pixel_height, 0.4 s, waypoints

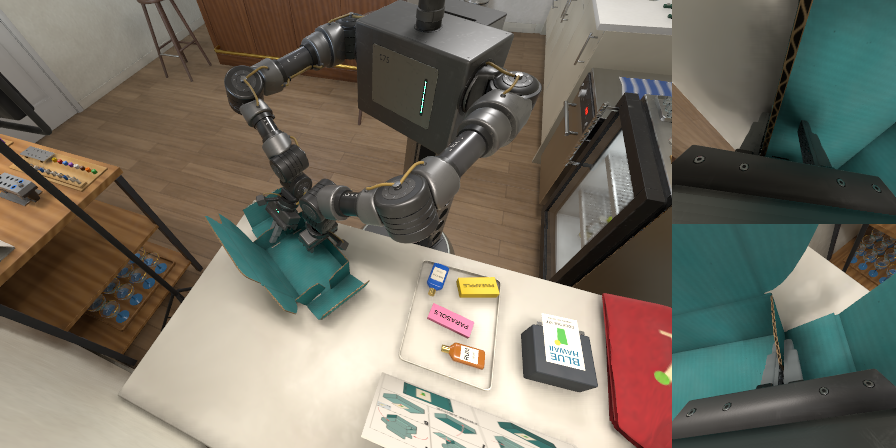R -271 811 557, -48 78 -39, -63 0 78, 3. L -128 835 540, -17 97 19, -77 -1 -64, 41. Base. Camera 852, -7 80 59, 100 8 0

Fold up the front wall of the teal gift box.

R274239029499498501502 L316231089500501500499 B500500500
